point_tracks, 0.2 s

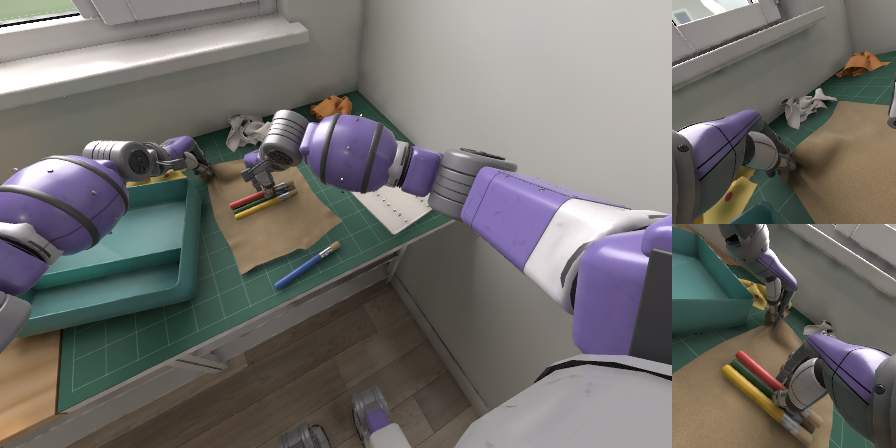R -173 -82 616, -6 60 80, -66 -63 41, 10, tips 16 33 124, 21 59 125, 4 56 126, -12 54 121. L -330 -137 649, 15 35 93, 9 93 -36, 0, tips 20 -42 126, 22 -54 127, 6 -41 122, -13 -47 122. Base. Head -23 56. Camera 499, 0 -55 -83
0: (253.7, 147.6, 0.520)
1: (266.7, 192.7, 0.610)
2: (259.9, 185.5, 0.622)
3: (0.016, 0.033, 0.124)
4: (0.021, 0.059, 0.125)
5: (0.004, 0.056, 0.126)
6: (-0.012, 0.054, 0.121)
10: (169.1, 138.2, 0.538)
11: (204.4, 172.5, 0.645)
12: (205.1, 165.8, 0.652)
13: (0.020, -0.042, 0.126)
14: (0.022, -0.054, 0.127)
15: (0.006, -0.041, 0.122)
16: (-0.013, -0.047, 0.122)
base: (0.000, 0.000, 0.000)
head: (-0.409, 0.983)

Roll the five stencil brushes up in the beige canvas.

0: (253.7, 147.7, 0.520)
1: (265.4, 191.5, 0.612)
2: (260.9, 186.8, 0.620)
3: (0.016, 0.041, 0.122)
4: (0.021, 0.055, 0.124)
5: (0.004, 0.053, 0.125)
6: (-0.012, 0.053, 0.121)
13: (0.020, -0.082, 0.106)
14: (0.019, -0.028, 0.115)
15: (0.005, -0.038, 0.120)
